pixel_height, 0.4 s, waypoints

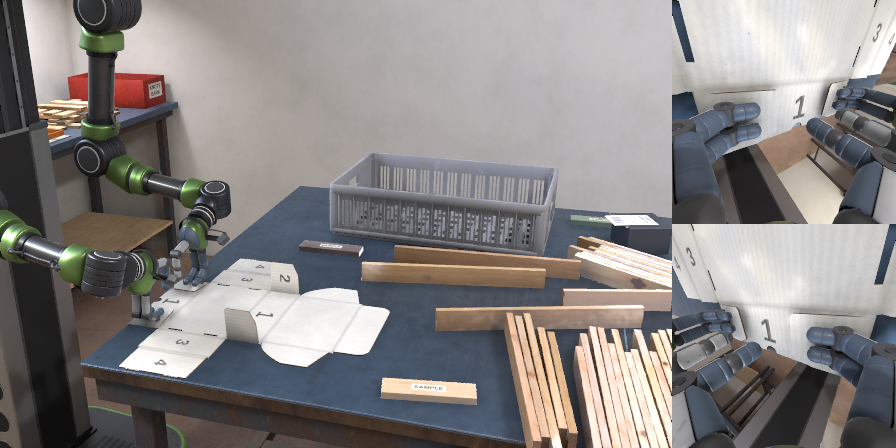R -384 689 1415, 18 82 54, -25 57 -78, 45, tips 0 -31 130, 12 30 131, -12 31 132. L -355 689 1506, -17 82 -55, -25 -57 -78, 45, tips 0 31 130, 12 -31 132, -12 -30 131. Base. Camera 717, 0 34 94, 100 1 0

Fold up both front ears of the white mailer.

R156291059476500508501t500500500i500500500m500501499 L186267059524500494501t500500500i500498500m500500500 B500500500
